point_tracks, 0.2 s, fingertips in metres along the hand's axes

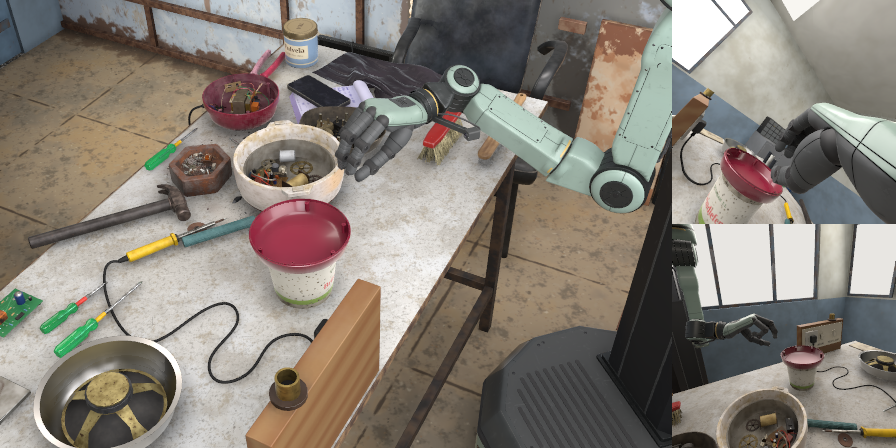R 35 -99 1459, -60 80 7, -52 -32 -79, 24, tips 19 35 148, 31 77 150, 9 78 150, -13 48 80. Camera 1104, -2 -75 -66
0: (396.5, 111.5, 1.450)
1: (361.2, 171.3, 1.477)
2: (348.7, 162.0, 1.442)
3 thumb: (0.019, 0.035, 0.148)
4 index: (0.031, 0.077, 0.150)
5 middle: (0.009, 0.078, 0.150)
6 ring: (-0.013, 0.048, 0.080)

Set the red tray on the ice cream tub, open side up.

0: (400.0, 105.4, 1.448)
1: (363.1, 164.8, 1.471)
2: (351.2, 154.7, 1.436)
4 index: (0.031, 0.078, 0.150)
5 middle: (0.009, 0.077, 0.150)
